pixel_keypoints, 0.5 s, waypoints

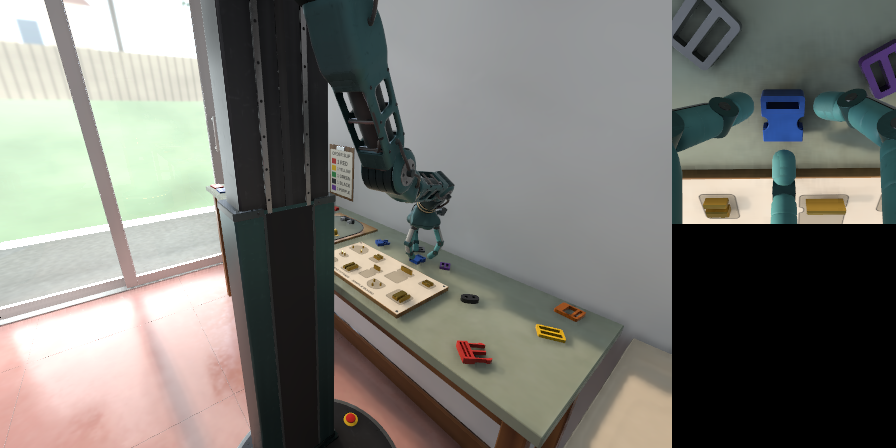R 265 89 965, -1 93 36, 9 36 -93, 48, tips 0 -33 152, 28 16 153, -28 16 152. Base. Camera 463, 0 -93 -36

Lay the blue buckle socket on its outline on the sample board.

R585494506577538510586556501t500501500i500500500m500501500 B500500500
